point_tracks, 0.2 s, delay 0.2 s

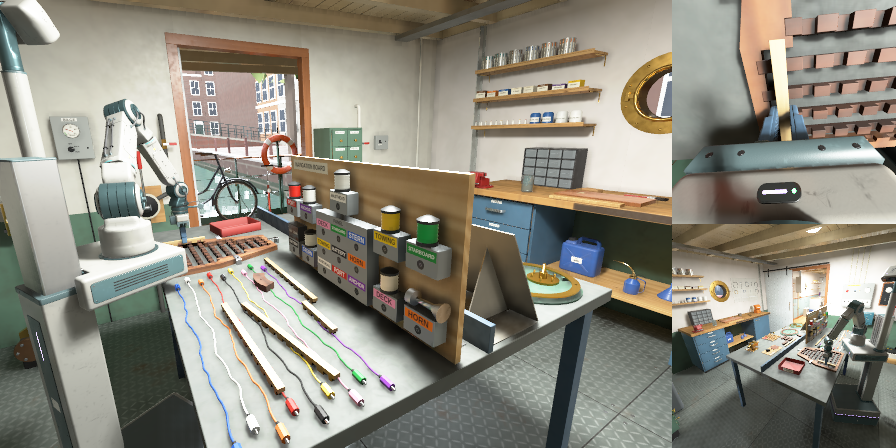R -675 70 1531, 2 97 24, 51 20 -84, 15. Base. Camera 1348, -2 -97 -25
0: (179.4, 212.4, 1.502)
1: (182.4, 237.9, 1.546)
2: (183.6, 239.7, 1.516)
base: (0.000, 0.000, 0.000)

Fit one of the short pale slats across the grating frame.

0: (179.5, 214.2, 1.505)
1: (182.7, 239.9, 1.543)
2: (183.4, 241.0, 1.526)
